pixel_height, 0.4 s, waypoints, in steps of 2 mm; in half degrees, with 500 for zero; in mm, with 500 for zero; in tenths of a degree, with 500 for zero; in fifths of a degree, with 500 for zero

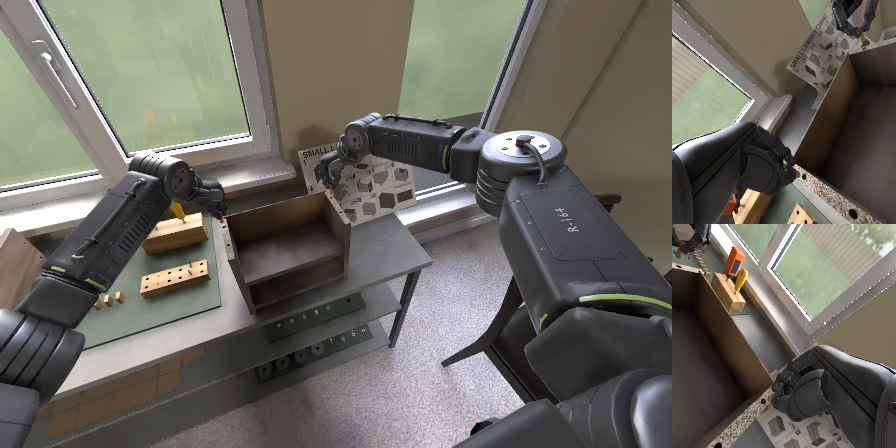R -12 447 607, 0 100 0, -67 0 74, 0, tips 13 33 103, 20 45 105, 5 45 104, -8 35 48, -18 35 43. L -273 447 492, 0 100 0, -5 0 -100, 0, tips 13 -35 103, 20 -48 105, 5 -45 104, -8 -36 49, -18 -34 44. Base. Head -22 44. Camera 1475, 0 70 72, 100 0 0

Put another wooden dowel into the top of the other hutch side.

R330188508501501500501t501504499i499498500m500498499r500500500l500499501 L219217508t500497499i499502500m501500499r500500500l500500500 B499499500
